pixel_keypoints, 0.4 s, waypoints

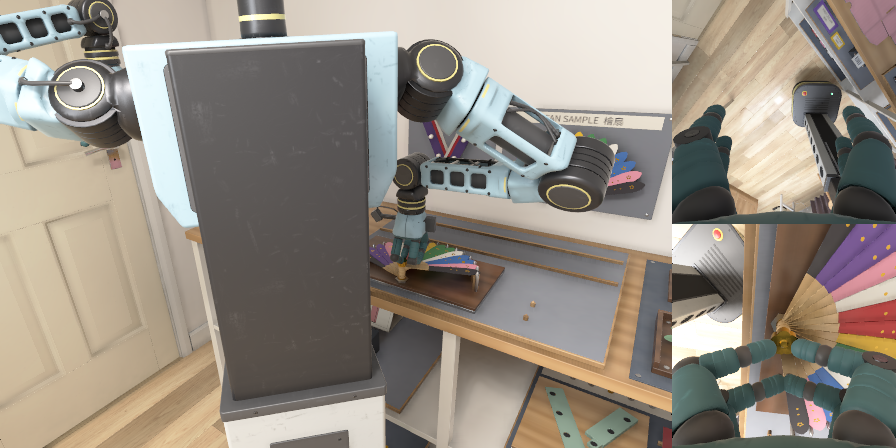R 168 93 961, 5 92 39, 44 -37 82, 11, tips 19 -14 109, 19 14 109, -19 6 108, -19 -5 107. L -440 -182 874, 5 92 39, 99 -11 13, 112, tips 19 66 131, 19 -66 131, -19 -66 131, -19 66 131. Base. Camera 1322, -5 -92 -40

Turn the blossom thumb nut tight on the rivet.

R574465503570547494576531513t500489500i500511500m500517501r500483501 L271275500320363500253371500 B500500500
